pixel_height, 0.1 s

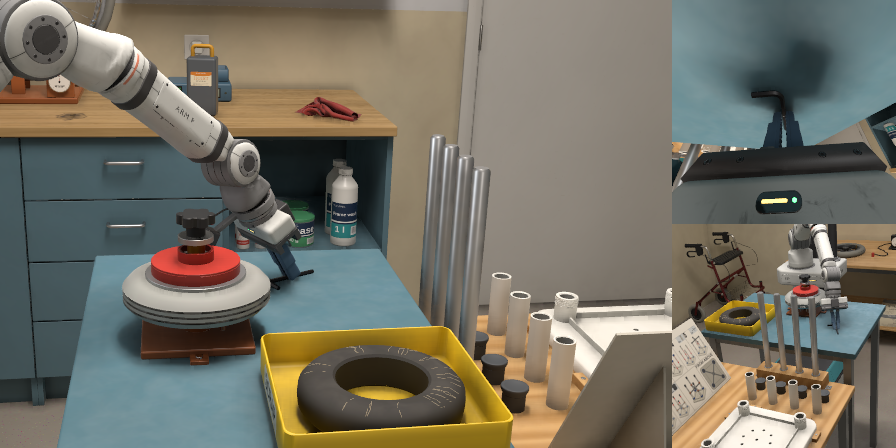R -57 519 1381, 40 86 31, -62 0 79, 6. Base. Camera 534, 1 30 95, 100 -4 0

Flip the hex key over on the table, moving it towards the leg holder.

R289263025500500500494
